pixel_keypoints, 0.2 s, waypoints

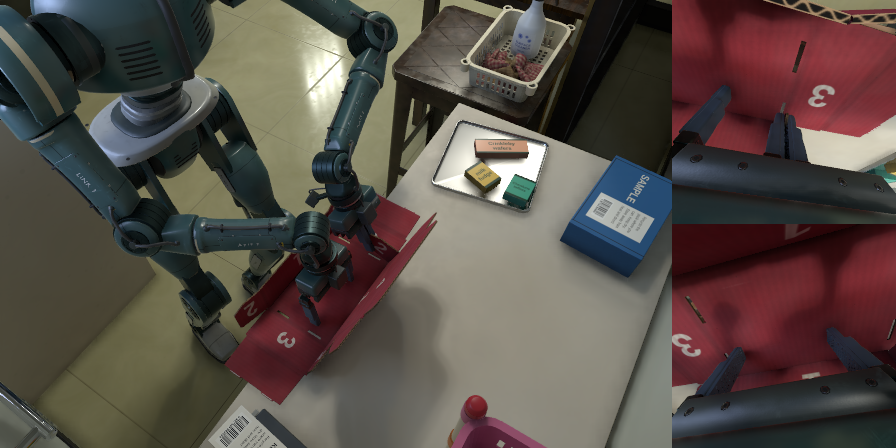R -8 149 1121, 16 64 75, 57 -68 46, 109. L 73 43 1168, 39 72 57, 57 -68 46, 2. Base. Camera 1734, -4 -58 -81

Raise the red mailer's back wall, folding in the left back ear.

R483561509475649508512575510 L505468521534527508531535510 B500500500
